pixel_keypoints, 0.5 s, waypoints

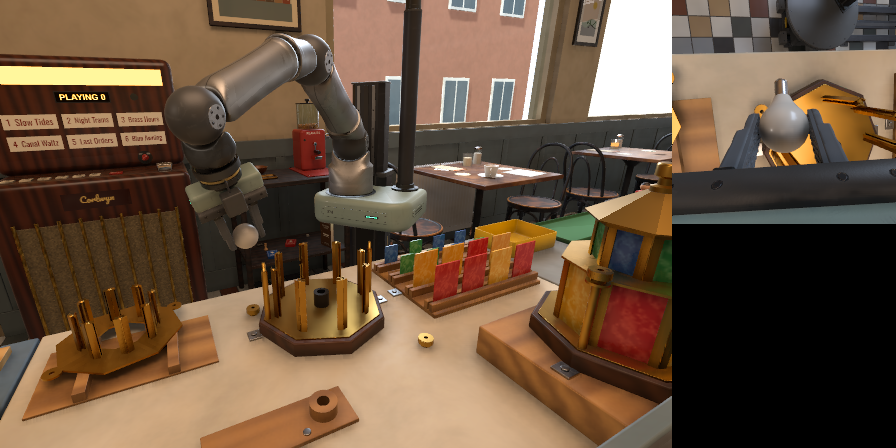R -160 21 620, 13 75 65, 85 -42 31, 43. Base. Camera 362, -2 -95 -32

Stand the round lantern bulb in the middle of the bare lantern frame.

R402416516430521461448490492 B500500500
